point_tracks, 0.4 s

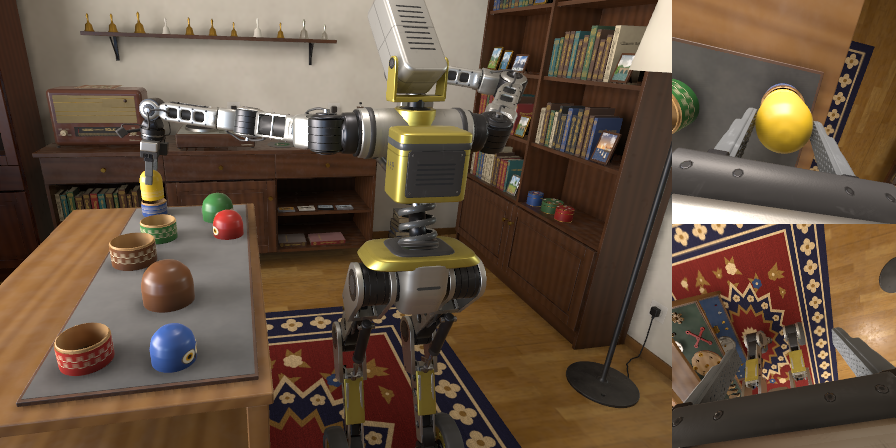R 255 -297 1509, -3 93 36, 98 -4 19, 110. L -569 -143 1386, -17 93 33, -19 -36 91, 64. Camera 519, 3 -93 -36
0: (414.5, 97.4, 1.465)
1: (392.5, 134.5, 1.497)
2: (429.4, 134.3, 1.521)
10: (151.4, 137.9, 1.346)
11: (152.7, 172.9, 1.424)
12: (147.6, 180.3, 1.348)

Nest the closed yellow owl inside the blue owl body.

0: (414.4, 97.4, 1.465)
1: (392.4, 134.5, 1.497)
2: (429.3, 134.3, 1.521)
10: (152.0, 141.3, 1.351)
11: (153.0, 176.5, 1.424)
12: (148.6, 183.0, 1.358)
